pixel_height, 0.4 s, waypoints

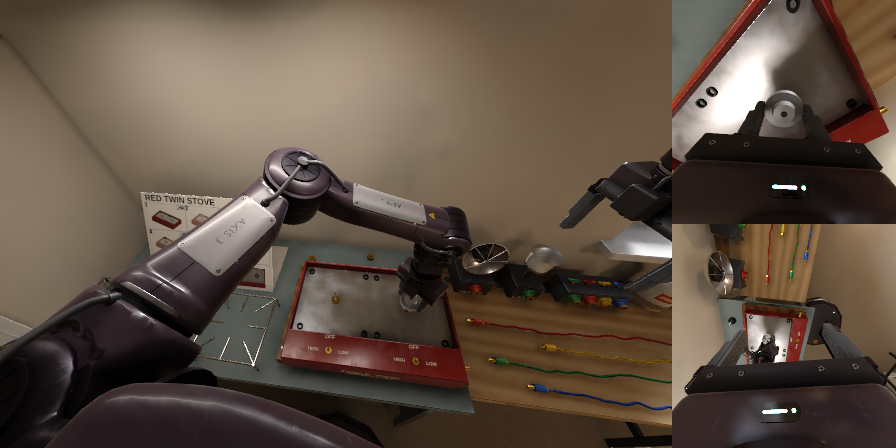R 409 277 223, 0 100 0, 8 0 -100, 110. L 205 588 300, 0 100 0, 62 0 -78, 54. Base. Camera 694, 0 70 71, 100 0 0

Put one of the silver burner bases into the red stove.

R601248417 L410300094500500500489 B500500500
